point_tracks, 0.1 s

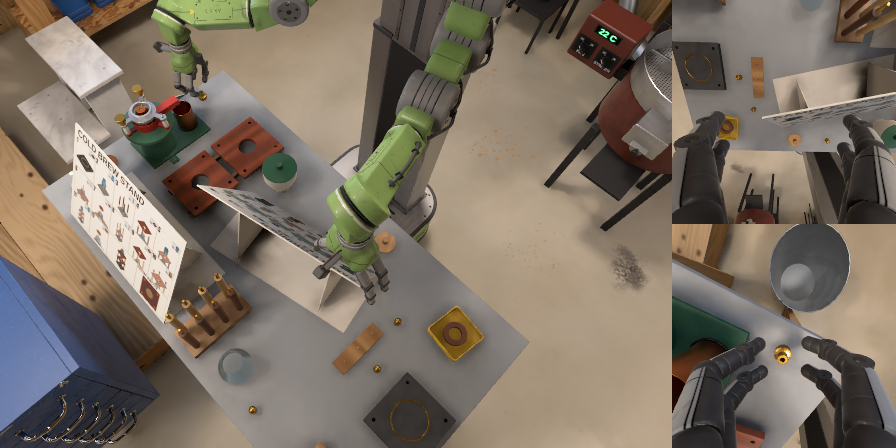R -423 -417 1442, -3 43 90, 28 -86 42, 39, tips 19 -28 147, 18 28 147, -18 28 147, -18 -28 147. L 27 82 930, -2 43 90, -70 -65 29, 126, tips 18 74 147, 18 -74 147, -18 -74 147, -18 74 147. Base. Camera 1188, 3 -43 -90
0: (183.4, 53.8, 1.333)
1: (189.6, 91.1, 1.429)
2: (197.7, 76.3, 1.454)
3: (0.019, -0.028, 0.147)
4: (0.018, 0.028, 0.147)
5: (-0.018, 0.028, 0.147)
6: (-0.018, -0.028, 0.147)
10: (352.5, 240.8, 0.821)
11: (322.8, 240.1, 0.951)
12: (376.3, 291.5, 0.909)
13: (0.018, 0.074, 0.147)
14: (0.018, -0.074, 0.147)
15: (-0.018, -0.074, 0.147)
16: (-0.018, 0.074, 0.147)
base: (0.000, 0.000, 0.000)

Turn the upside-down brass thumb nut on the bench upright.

0: (183.4, 54.9, 1.336)
1: (189.6, 92.0, 1.433)
2: (197.7, 77.2, 1.457)
4: (0.018, 0.028, 0.146)
6: (-0.018, -0.028, 0.146)
10: (352.4, 240.7, 0.821)
11: (322.7, 240.0, 0.951)
12: (376.2, 291.5, 0.909)
